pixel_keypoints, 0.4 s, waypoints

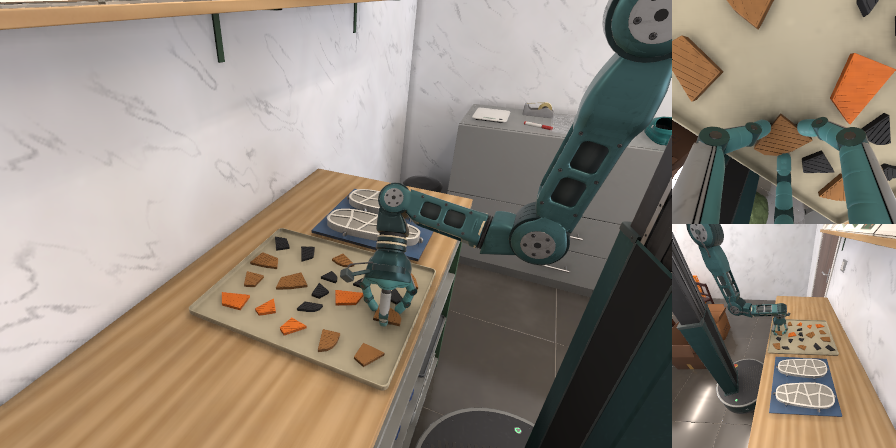R 106 189 861, -1 86 51, 20 -50 84, 41, tips 0 -27 152, 24 14 152, -28 16 151. Base. Camera 622, 1 -86 -51

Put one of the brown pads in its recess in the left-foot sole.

R550545494545624501547602487t500507498i492496497m509495497 B500500500
